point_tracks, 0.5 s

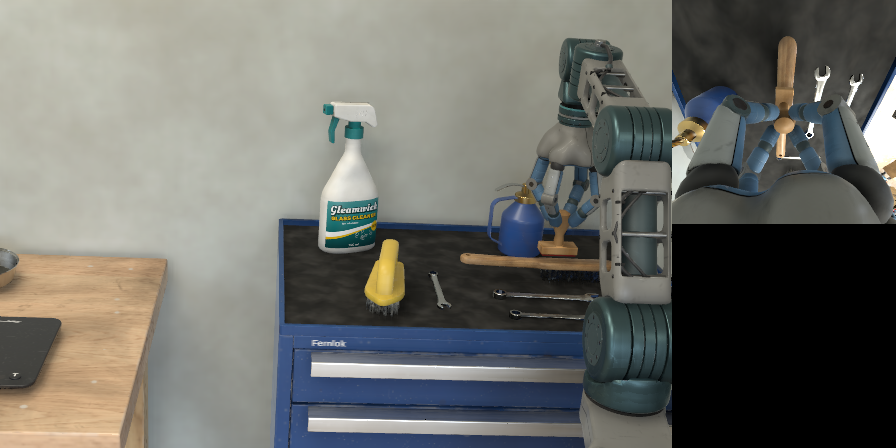R 380 -15 1678, -6 94 34, -62 23 -75, 24, tips 0 -22 155, 22 0 155, 0 21 155, -21 0 155. Camera 666, 6 -94 -35
0: (571.2, 145.1, 1.637)
1: (566.9, 211.2, 1.694)
2: (555.1, 217.0, 1.661)
3: (0.000, -0.022, 0.155)
4: (0.022, 0.000, 0.155)
5: (0.000, 0.021, 0.155)
6: (-0.021, 0.000, 0.155)

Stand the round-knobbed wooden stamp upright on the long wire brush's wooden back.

0: (569.8, 152.7, 1.642)
1: (563.6, 219.4, 1.693)
2: (555.8, 223.3, 1.671)
3: (0.000, -0.003, 0.145)
4: (-0.007, 0.001, 0.138)
5: (0.000, -0.008, 0.137)
6: (0.008, 0.001, 0.137)
